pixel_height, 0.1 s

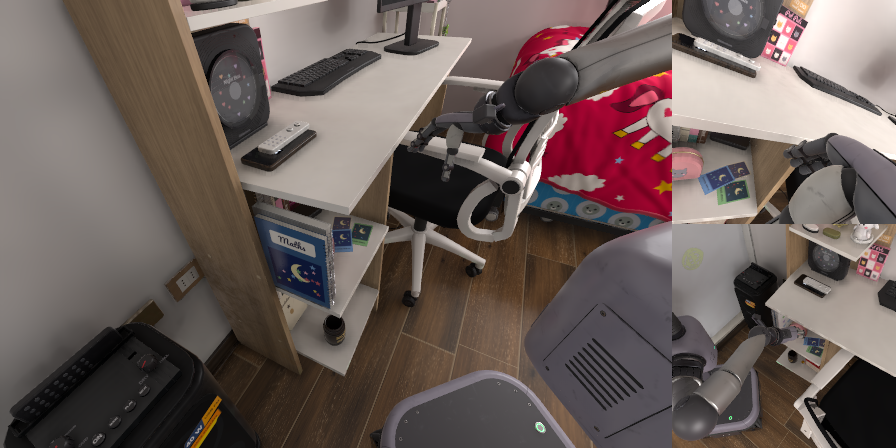R 162 297 498, -36 93 -7, -42 -9 90, 81, tips 13 -10 103, 18 89 104, 3 90 105, -11 90 102. Camera 903, -2 67 74, 100 3 0

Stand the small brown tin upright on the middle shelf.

R426172579
